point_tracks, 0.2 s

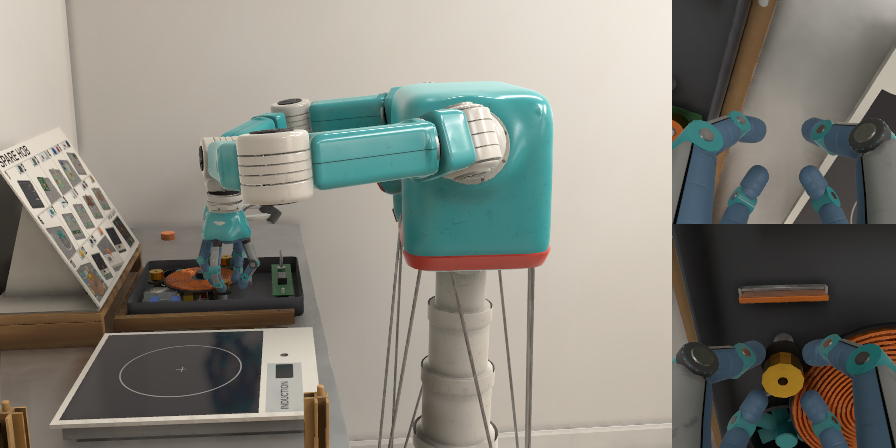R -231 68 1537, 0 97 24, -66 18 -73, 38, tips 0 -26 123, 26 0 123, 0 26 123, -25 0 123. L -184 98 1267, 1 97 24, 95 6 -30, 36, tips 0 25 123, 25 0 123, 0 -25 123, -24 0 123. Base. Camera 1296, 0 -97 -24
0: (221.7, 199.3, 1.508)
1: (234.5, 252.9, 1.558)
2: (213.1, 258.9, 1.516)
3: (0.000, -0.026, 0.123)
4: (0.026, 0.000, 0.123)
5: (0.000, 0.026, 0.123)
6: (-0.025, 0.000, 0.123)
10: (224.5, 211.7, 1.238)
11: (242.7, 281.4, 1.258)
12: (212.9, 278.6, 1.275)
13: (0.000, 0.025, 0.123)
14: (0.025, 0.000, 0.123)
15: (0.000, -0.025, 0.123)
16: (-0.024, 0.000, 0.123)
base: (0.000, 0.000, 0.000)

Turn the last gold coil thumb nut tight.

0: (221.8, 199.4, 1.509)
1: (233.4, 253.2, 1.556)
2: (214.3, 258.6, 1.518)
3: (0.000, -0.021, 0.123)
4: (0.022, 0.000, 0.123)
5: (0.000, 0.022, 0.123)
6: (-0.021, 0.000, 0.123)
10: (224.6, 211.6, 1.238)
11: (242.8, 281.3, 1.259)
12: (212.8, 278.4, 1.275)
13: (0.000, 0.024, 0.123)
16: (-0.025, 0.000, 0.123)
